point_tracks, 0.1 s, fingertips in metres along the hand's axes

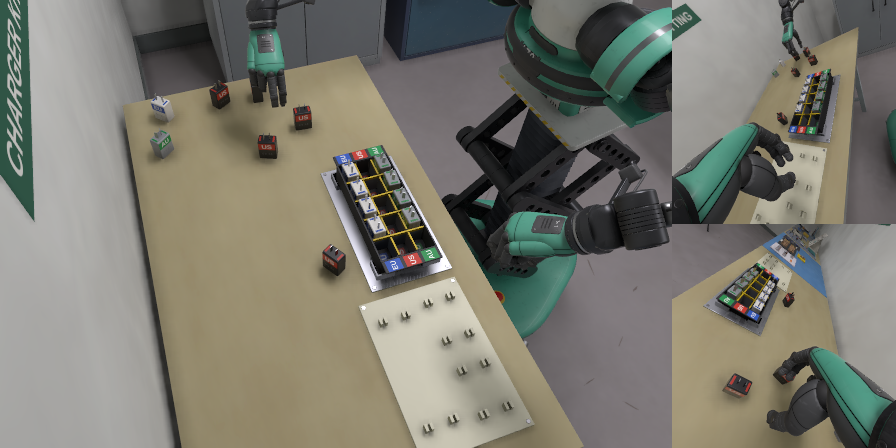R -131 -297 1256, 0 56 83, 13 82 -55, 52, tips 15 13 125, 24 80 126, 7 80 126, -10 40 66, -21 39 60. L 284 54 889, -4 58 82, 88 40 -24, 13, tips 15 -33 124, 24 -61 126, 6 -61 125, -10 -41 66, -22 -39 60. Base. Camera 1751, 0 -59 -80
0: (271.4, 45.8, 1.156)
1: (275.1, 79.0, 1.276)
2: (277.6, 101.3, 1.236)
3 thumb: (0.015, 0.013, 0.125)
4 index: (0.024, 0.080, 0.126)
5 middle: (0.007, 0.080, 0.126)
6 ring: (-0.010, 0.040, 0.066)
7 little: (-0.021, 0.039, 0.060)
10: (540.7, 212.4, 0.791)
11: (524.9, 261.9, 0.885)
12: (504.6, 253.1, 0.893)
13 thumb: (0.015, -0.033, 0.124)
14 index: (0.024, -0.061, 0.126)
15 middle: (0.006, -0.061, 0.125)
16 ring: (-0.010, -0.041, 0.066)
17 little: (-0.022, -0.039, 0.060)
base: (0.000, 0.000, 0.000)

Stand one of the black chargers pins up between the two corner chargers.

0: (258.7, 33.9, 1.187)
1: (263.7, 67.8, 1.306)
2: (265.2, 89.0, 1.266)
4 index: (0.024, 0.081, 0.126)
7 little: (-0.021, 0.040, 0.059)
10: (540.7, 212.2, 0.791)
11: (525.0, 261.8, 0.884)
12: (504.5, 252.9, 0.892)
16 ring: (-0.010, -0.041, 0.065)
17 little: (-0.021, -0.039, 0.060)
